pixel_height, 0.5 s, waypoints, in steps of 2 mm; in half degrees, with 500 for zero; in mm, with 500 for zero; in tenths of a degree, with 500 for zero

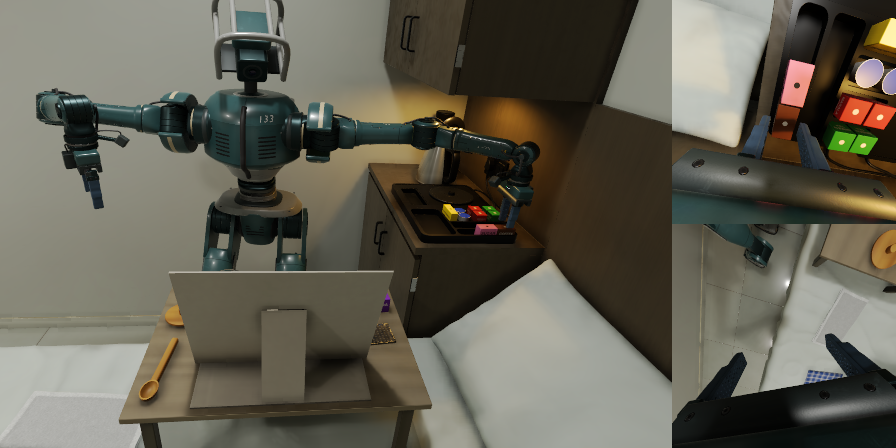R -572 437 946, 0 100 0, 59 0 -80, 110. L 551 514 1115, 1 100 3, -11 -2 99, 38. Base. Camera 1494, 3 45 89, 100 -7 0

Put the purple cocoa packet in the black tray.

R092194528500500500500 L485217505500501500511
